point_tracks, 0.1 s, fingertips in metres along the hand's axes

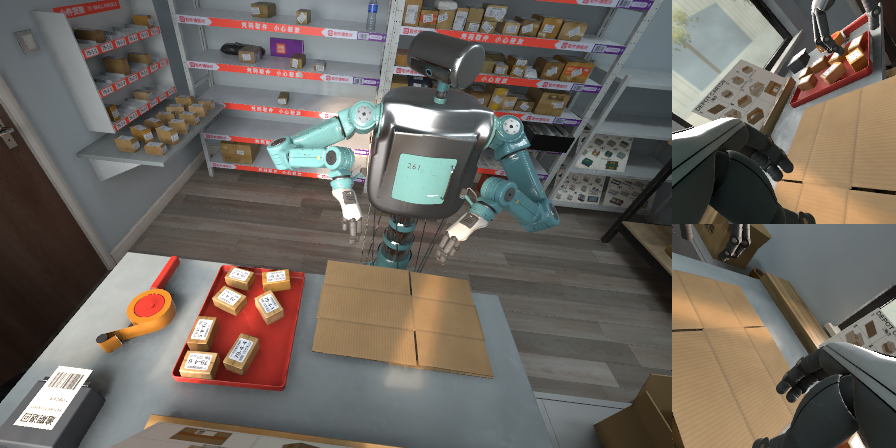R 38 29 917, -9 79 60, 31 60 -74, 52, tips 15 13 124, 21 80 126, 4 81 125. L 315 89 876, -19 83 53, 74 -23 63, 46, tips 15 -14 125, 21 -75 126, 4 -76 126. Base. Camera 797, 6 -75 -66
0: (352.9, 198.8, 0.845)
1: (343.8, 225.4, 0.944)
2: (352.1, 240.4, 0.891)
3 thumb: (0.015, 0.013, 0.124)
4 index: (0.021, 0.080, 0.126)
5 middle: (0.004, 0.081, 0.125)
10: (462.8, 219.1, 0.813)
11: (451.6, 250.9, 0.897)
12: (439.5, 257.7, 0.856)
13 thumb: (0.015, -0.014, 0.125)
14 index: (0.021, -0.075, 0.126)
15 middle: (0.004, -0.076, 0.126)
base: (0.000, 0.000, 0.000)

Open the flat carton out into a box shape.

0: (354.1, 196.6, 0.857)
1: (346.0, 227.4, 0.942)
2: (354.2, 237.2, 0.900)
3 thumb: (0.015, 0.022, 0.124)
4 index: (0.021, 0.072, 0.125)
5 middle: (0.004, 0.072, 0.125)
10: (464.2, 216.8, 0.829)
11: (449.9, 251.4, 0.900)
12: (438.9, 253.9, 0.865)
13 thumb: (0.015, -0.018, 0.125)
14 index: (0.021, -0.072, 0.126)
15 middle: (0.004, -0.072, 0.126)
